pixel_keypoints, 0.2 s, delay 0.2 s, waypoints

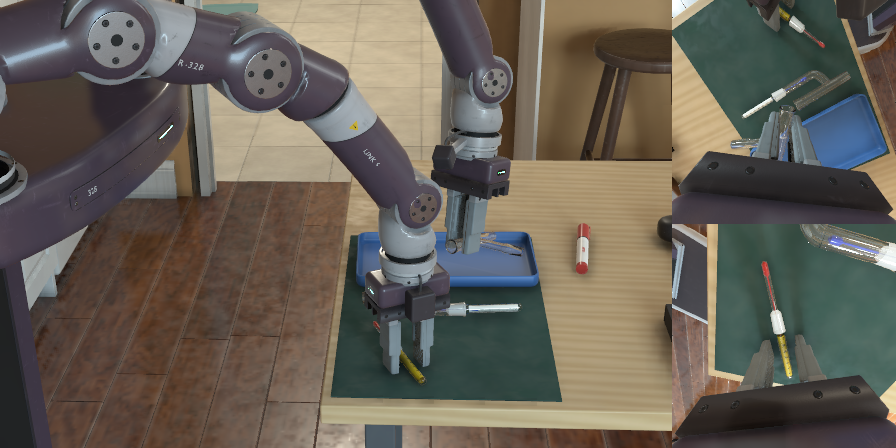R 89 168 1420, 2 90 44, 92 -18 34, 32. L 172 24 1517, -8 96 28, -73 -24 64, 17. Base. Camera 1534, -3 -89 -45

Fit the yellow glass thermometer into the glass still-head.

R570574500561699504576694496 L635397500619523496631528503 B500499500
